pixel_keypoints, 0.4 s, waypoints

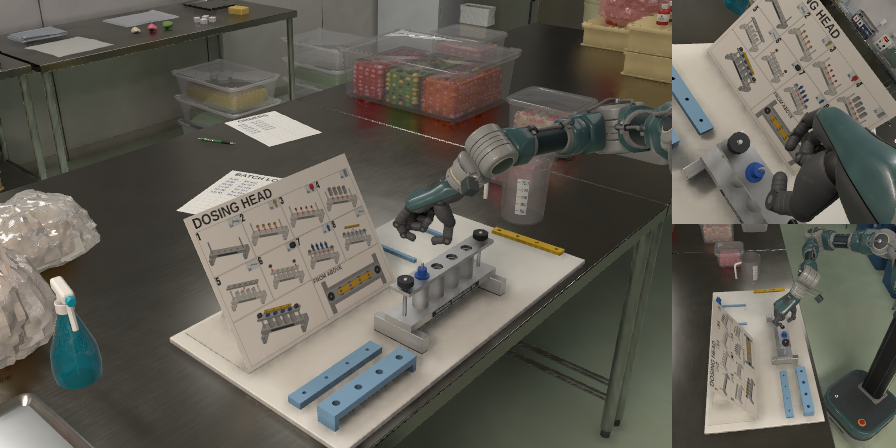R 164 37 1390, 0 88 47, -95 -15 27, 16, tips 17 25 106, 17 68 108, 7 44 74, -10 41 65, -22 40 59. Base. Camera 861, -1 -89 -45

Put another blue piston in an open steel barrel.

R590441500596530499576526501i500500500m500500500r500500501l501499501 B494484500
